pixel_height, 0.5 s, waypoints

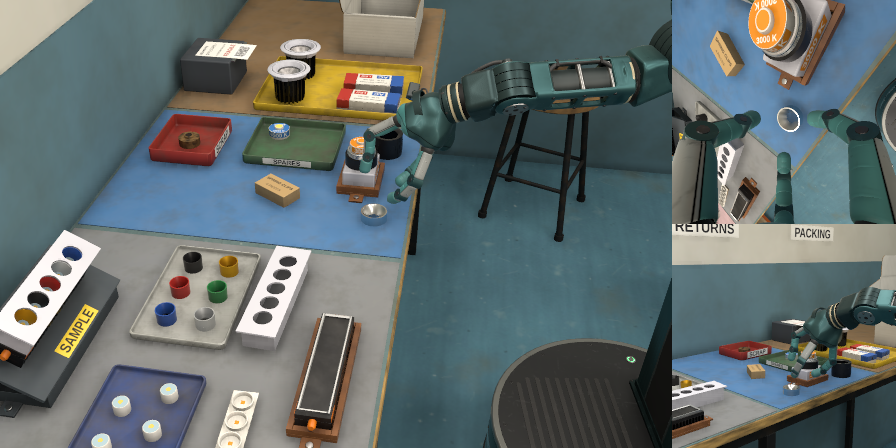R 83 665 1041, -50 87 -3, 83 47 -29, 63, tips 0 -40 152, 34 20 152, -35 20 152. Base. Camera 736, 0 59 81, 100 0 0

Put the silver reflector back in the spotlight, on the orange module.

R389187060499500500499t500501500i500500500m501500500 B500500500
